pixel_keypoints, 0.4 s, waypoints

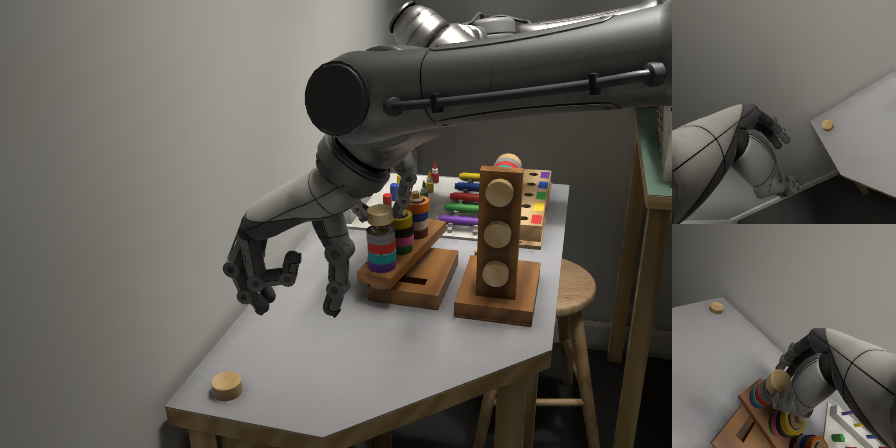R 64 -21 1022, 5 90 42, -99 -1 16, 30, tips 15 27 134, 26 74 136, 7 73 135, -12 47 60. L -37 71 685, 5 91 42, 97 5 -24, 53, tips 13 -16 134, 26 -85 136, 7 -85 136, -11 -43 71. Base. Camera 558, -5 -91 -42

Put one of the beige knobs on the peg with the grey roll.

R541360507555479507531478504t501514497i498490497m500495498r500500500 L451436500t500500500i500501500m500501500r500500500 B500500500
